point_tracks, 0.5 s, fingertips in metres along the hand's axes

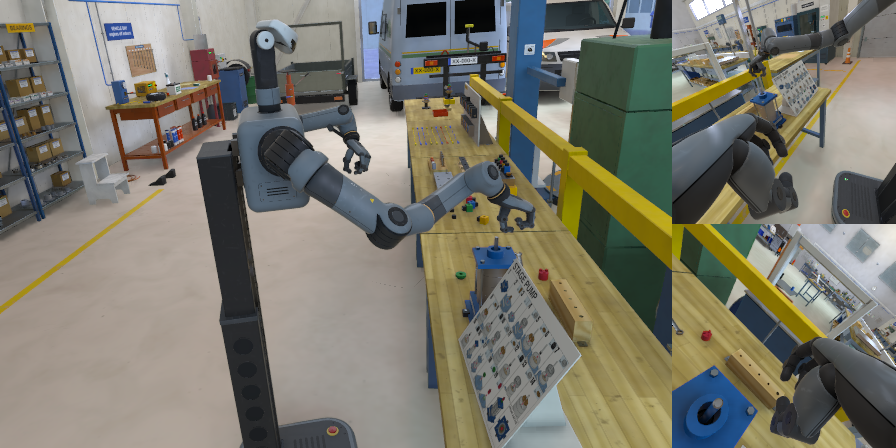R 533 22 1452, 14 91 38, 99 -17 3, 10, tips 17 28 107, 26 65 109, 6 44 75, -13 40 67. L 64 -186 1856, -22 97 5, -75 -20 63, 10, tips 18 -28 108, 26 -65 109, 6 -44 74, -13 -40 67. Base. Camera 933, -7 -92 -38
0: (516.4, 192.2, 1.406)
1: (511.5, 231.4, 1.452)
2: (521.5, 229.7, 1.453)
3 thumb: (0.017, 0.028, 0.107)
4 index: (0.026, 0.065, 0.109)
5 middle: (0.006, 0.044, 0.075)
6 ring: (-0.013, 0.040, 0.067)
10: (359.3, 142.0, 1.850)
11: (349.1, 172.9, 1.866)
12: (355.3, 174.0, 1.846)
13 thumb: (0.018, -0.028, 0.108)
14 index: (0.026, -0.065, 0.109)
15 middle: (0.006, -0.044, 0.074)
16 ring: (-0.013, -0.040, 0.067)
base: (0.000, 0.000, 0.000)

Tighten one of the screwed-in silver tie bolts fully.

0: (519.6, 200.5, 1.412)
1: (515.1, 239.6, 1.455)
2: (522.9, 236.5, 1.466)
4 index: (0.025, 0.065, 0.109)
5 middle: (0.006, 0.044, 0.074)
10: (359.3, 142.0, 1.850)
11: (349.1, 172.9, 1.866)
12: (355.2, 174.0, 1.846)
16 ring: (-0.013, -0.040, 0.066)
